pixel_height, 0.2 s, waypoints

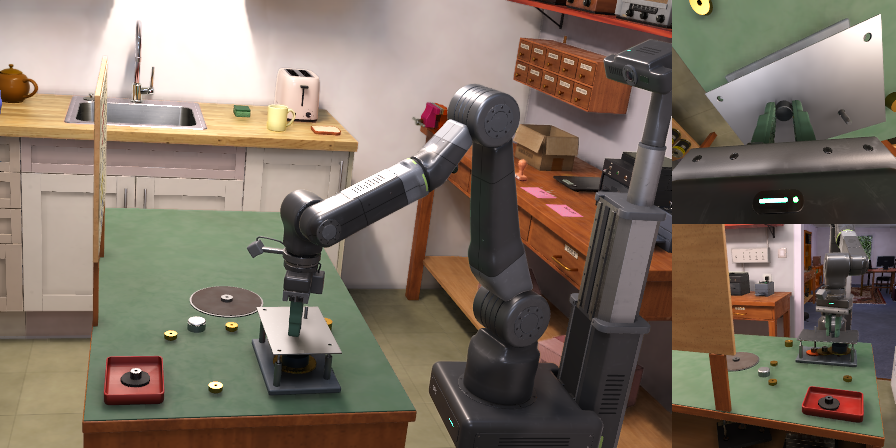R -7 699 1451, 0 100 0, 7 0 100, 19. Base. Camera 798, 3 32 95, 99 -10 0

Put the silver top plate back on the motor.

R294327096500500500488 B500500500
